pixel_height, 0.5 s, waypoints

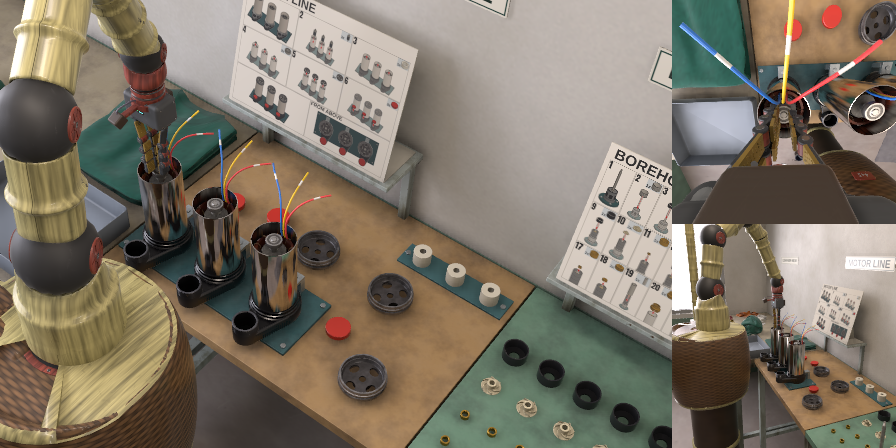R -307 1346 1400, 0 100 0, 80 0 -60, 14. Base. Camera 1594, 3 73 68, 100 -4 0

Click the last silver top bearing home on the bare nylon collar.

R157148284500502499508
